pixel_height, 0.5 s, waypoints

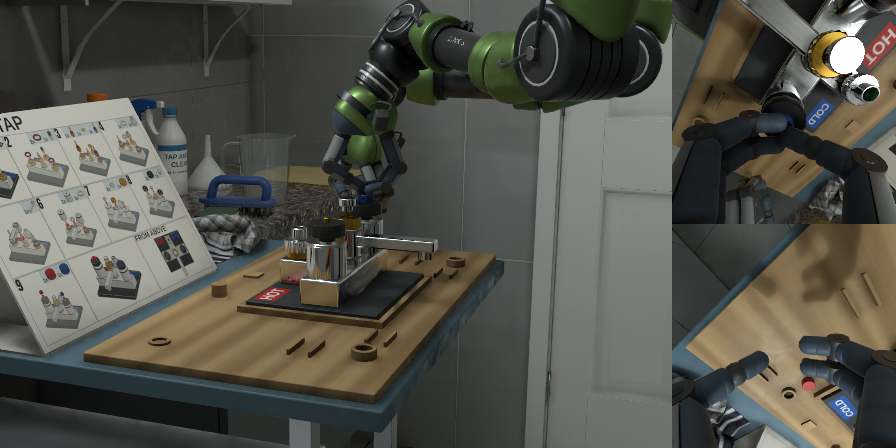R 37 304 1509, 0 100 0, 58 0 -81, 26, tips 0 -22 129, 12 21 130, -12 21 130. L 41 237 1322, -1 100 0, -99 -1 -16, 0, tips 0 5 127, 12 -6 130, -12 -6 130. Base. Camera 379, 0 21 98, 100 0 0

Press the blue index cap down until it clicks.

R357214074500500500501t500501500i500500500m500500500 L364195141499500499500t500500500i500500500m500500500 B500500500
